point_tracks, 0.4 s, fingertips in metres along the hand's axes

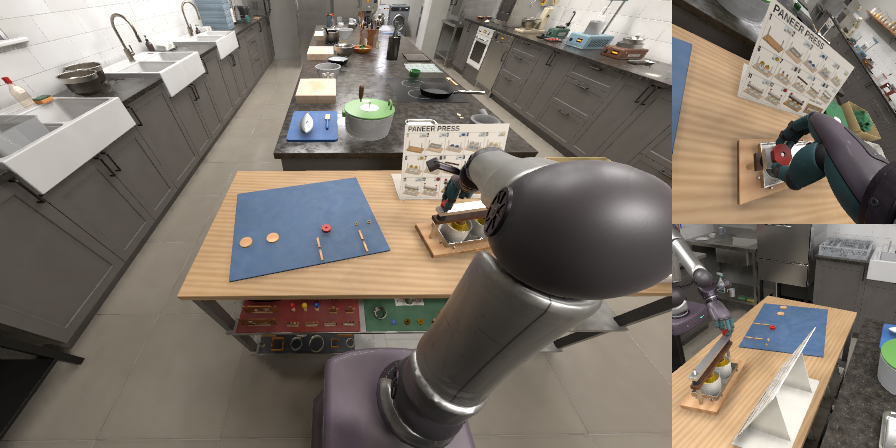R 343 -61 690, -1 67 74, 40 -68 62, 25, tips 15 26 124, 24 65 126, 6 67 125, -10 41 56, -22 41 51. Base. Head 0 48. Camera 1511, 0 -67 -74
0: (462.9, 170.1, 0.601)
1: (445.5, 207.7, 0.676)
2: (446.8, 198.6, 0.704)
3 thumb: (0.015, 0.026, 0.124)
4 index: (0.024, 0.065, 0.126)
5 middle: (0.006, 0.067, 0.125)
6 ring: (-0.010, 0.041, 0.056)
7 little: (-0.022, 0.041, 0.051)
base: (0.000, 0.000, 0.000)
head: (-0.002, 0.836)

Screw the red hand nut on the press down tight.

0: (463.2, 170.4, 0.601)
1: (442.9, 204.9, 0.685)
2: (450.2, 201.9, 0.695)
3 thumb: (0.019, 0.064, 0.107)
4 index: (0.020, 0.043, 0.117)
5 middle: (0.005, 0.047, 0.116)
6 ring: (-0.011, 0.044, 0.055)
7 little: (-0.021, 0.041, 0.051)
